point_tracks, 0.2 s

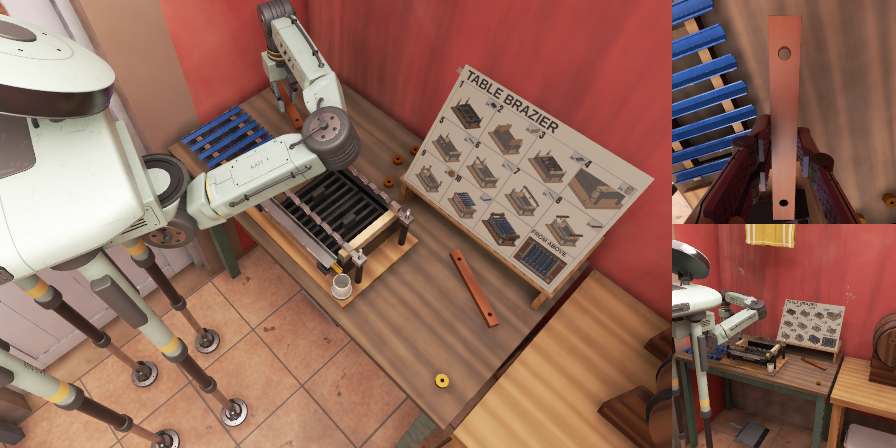R -132 -330 1253, 0 53 85, 91 -36 22, 23. Base. Camera 1022, 0 -54 -84
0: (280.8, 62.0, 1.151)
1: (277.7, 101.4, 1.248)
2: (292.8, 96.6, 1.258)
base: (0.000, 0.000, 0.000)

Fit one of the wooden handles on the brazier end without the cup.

0: (279.9, 59.8, 1.115)
1: (277.9, 99.5, 1.214)
2: (291.2, 97.1, 1.219)
